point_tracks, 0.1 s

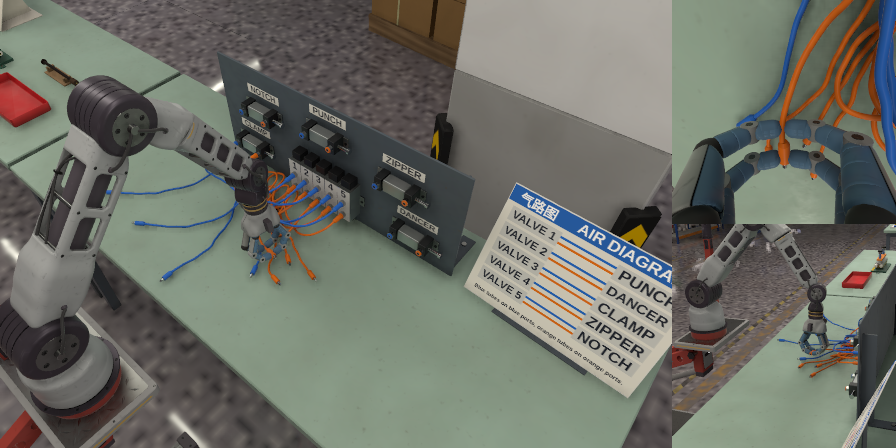R -173 74 1350, 13 75 64, 78 -48 41, 2, tips 18 -9 130, 18 9 130, -18 12 131, -18 -12 131. Base. Camera 1089, -2 -67 -74
0: (258.0, 216.4, 1.273)
1: (264.8, 253.7, 1.346)
2: (271.8, 249.5, 1.355)
3: (0.018, -0.009, 0.130)
4: (0.018, 0.009, 0.130)
5: (-0.018, 0.012, 0.131)
6: (-0.018, -0.012, 0.131)
base: (0.000, 0.000, 0.000)

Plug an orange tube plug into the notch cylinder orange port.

0: (257.2, 230.5, 1.240)
1: (262.0, 267.1, 1.315)
2: (269.2, 264.0, 1.322)
3: (0.018, -0.006, 0.128)
4: (0.018, 0.003, 0.127)
5: (-0.018, 0.004, 0.127)
6: (-0.018, -0.003, 0.126)
